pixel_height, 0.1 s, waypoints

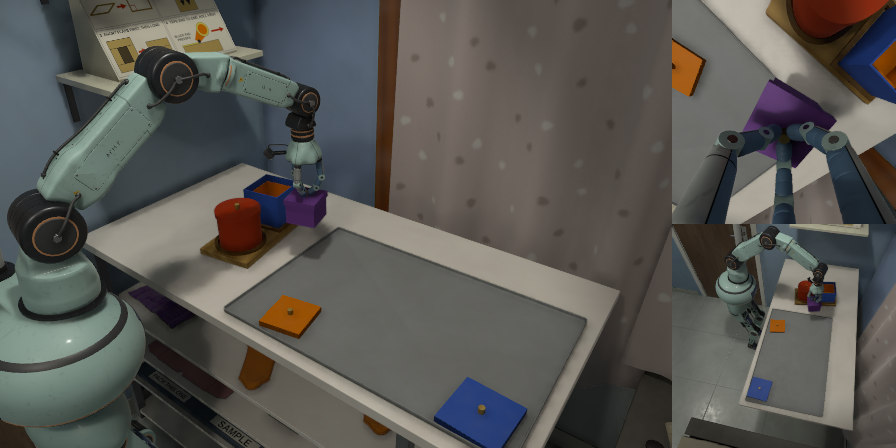R -92 652 1290, 0 100 -1, 37 1 93, 8, tips 0 -12 146, 10 6 146, -10 6 146. Base. Camera 862, -1 51 86, 100 2 0

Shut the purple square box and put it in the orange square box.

R295179222501500500492t500512494i485492491m515492491 B500500500
